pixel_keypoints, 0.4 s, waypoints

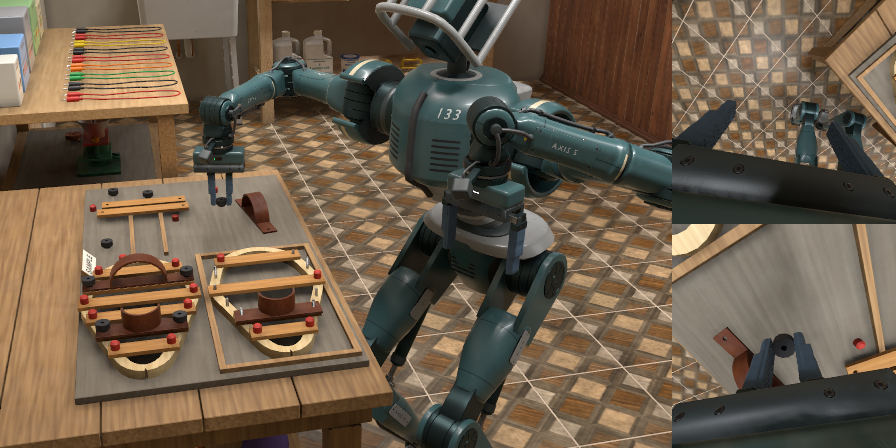R -261 -56 1986, -1 91 41, -100 0 -2, 24. L 220 43 1333, -1 91 41, -69 -30 66, 110. Base. Camera 855, 0 -91 -41

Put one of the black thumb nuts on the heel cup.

R387416442393492446386496441 L648431500609521500677561500 B500500500
